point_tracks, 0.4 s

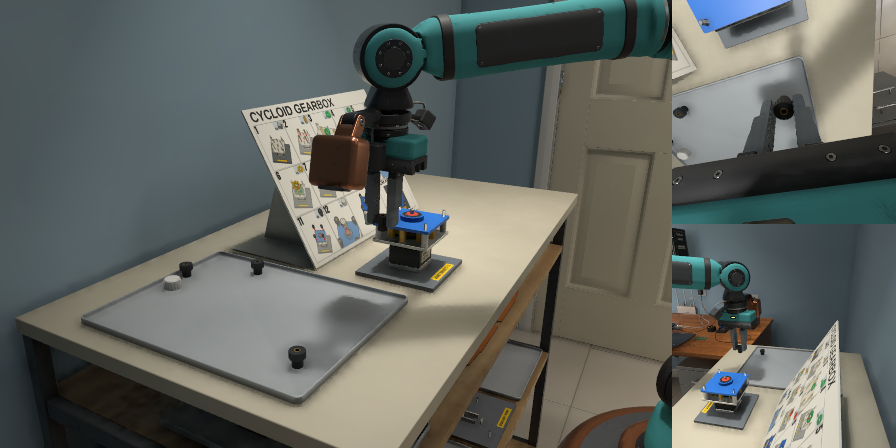R 68 -11 842, 0 95 32, 83 18 -53, 21. Base. Camera 399, 0 -95 -32
0: (384.2, 133.1, 0.804)
1: (369.8, 212.8, 0.853)
2: (394.2, 217.8, 0.832)
base: (0.000, 0.000, 0.000)

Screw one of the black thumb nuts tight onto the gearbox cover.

0: (395.3, 109.6, 0.905)
1: (386.6, 183.5, 0.946)
2: (398.7, 184.4, 0.941)
